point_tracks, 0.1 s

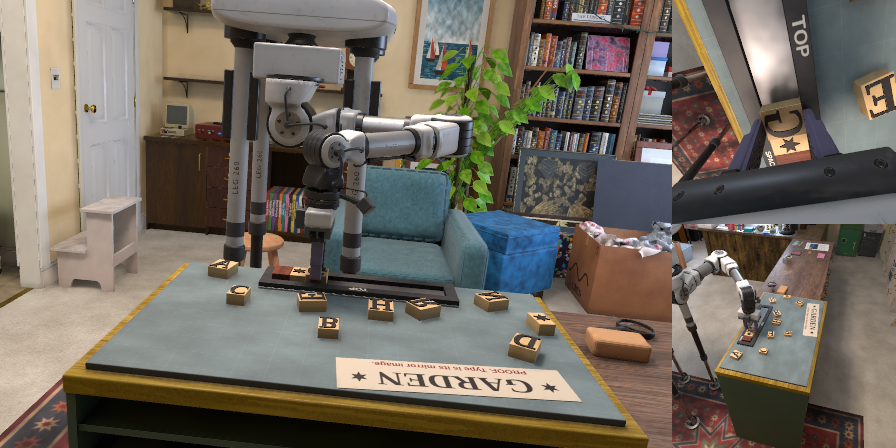R -35 83 1029, -8 97 24, -7 24 -97, 45. Base. Camera 1137, 8 -97 -25
0: (320.7, 204.9, 1.000)
1: (317.9, 261.9, 1.061)
2: (314.4, 273.0, 0.998)
base: (0.000, 0.000, 0.000)

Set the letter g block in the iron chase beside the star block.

0: (320.0, 206.2, 1.001)
1: (317.1, 263.5, 1.060)
2: (313.8, 273.7, 1.001)
